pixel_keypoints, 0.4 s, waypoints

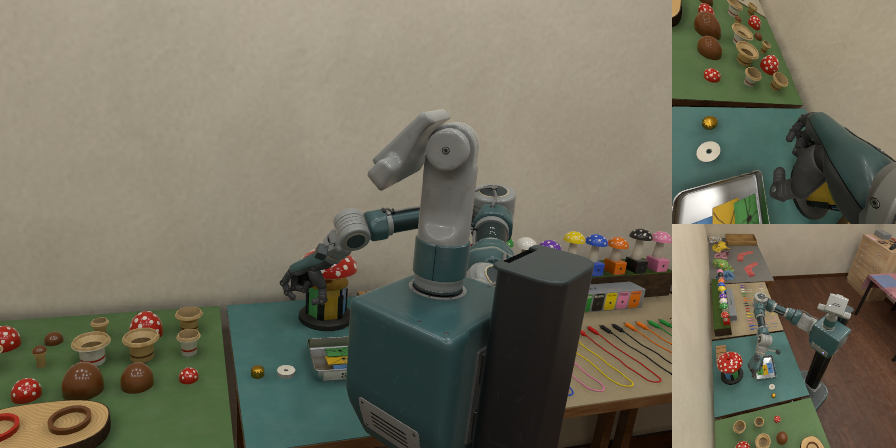R -76 184 1202, -5 96 28, -89 -18 42, 27, tips 15 18 109, 16 77 111, 6 44 73, -10 40 65, -21 39 59. Base. Camera 653, 5 -96 -29

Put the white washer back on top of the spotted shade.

R457604463463681465447674463t501506498i501494498m500500498r500500498l500500498 B500500500
